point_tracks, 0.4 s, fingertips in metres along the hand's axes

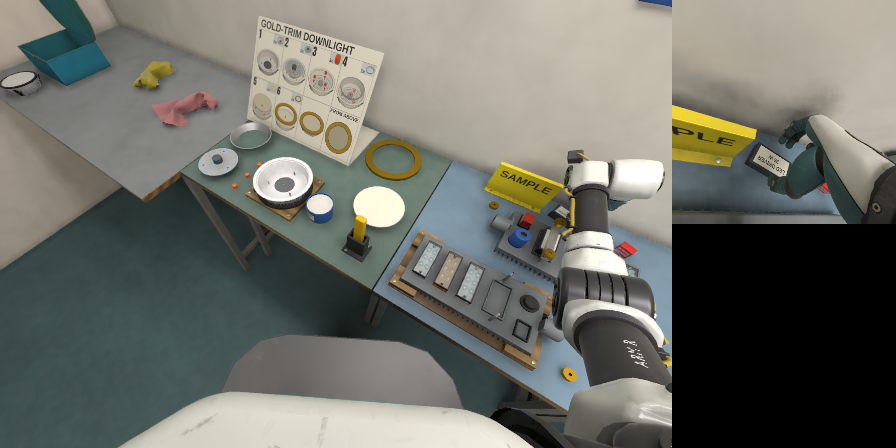R 644 -40 732, 1 56 83, 80 -50 33, 49, tips 15 15 125, 23 79 125, 7 79 125, -10 40 66, -22 39 59. Base. Camera 646, -1 -56 -83
0: (615.0, 176.6, 0.632)
1: (570.3, 214.4, 0.721)
2: (583.6, 201.8, 0.743)
3 thumb: (0.015, 0.015, 0.125)
4 index: (0.023, 0.079, 0.125)
5 middle: (0.007, 0.079, 0.125)
6 ring: (-0.010, 0.040, 0.066)
7 little: (-0.022, 0.039, 0.059)
base: (0.000, 0.000, 0.000)

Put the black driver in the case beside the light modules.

0: (608.6, 182.6, 0.647)
1: (565.5, 218.9, 0.735)
2: (578.8, 206.4, 0.758)
4 index: (0.023, 0.078, 0.125)
7 little: (-0.021, 0.039, 0.059)
